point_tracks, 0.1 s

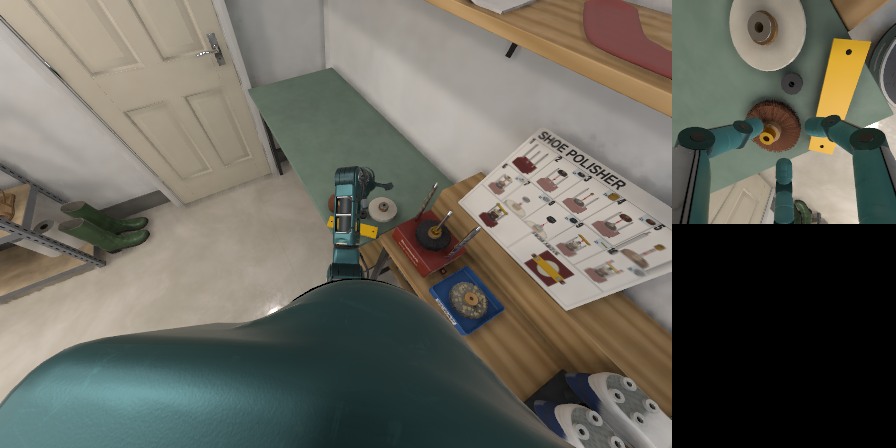R 78 -98 831, -1 31 95, -65 72 -24, 49, tips 0 -33 152, 28 16 152, -28 16 152. Camera 800, 0 -51 -86
0: (359.8, 180.8, 0.717)
1: (361.9, 190.2, 0.839)
2: (350.2, 203.2, 0.823)
3: (0.000, -0.033, 0.152)
4: (0.028, 0.016, 0.152)
5: (-0.028, 0.016, 0.152)

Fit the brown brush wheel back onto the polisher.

0: (353.5, 174.6, 0.740)
1: (355.1, 185.9, 0.863)
2: (345.8, 199.5, 0.840)
4: (0.028, 0.017, 0.152)
5: (-0.029, 0.017, 0.152)
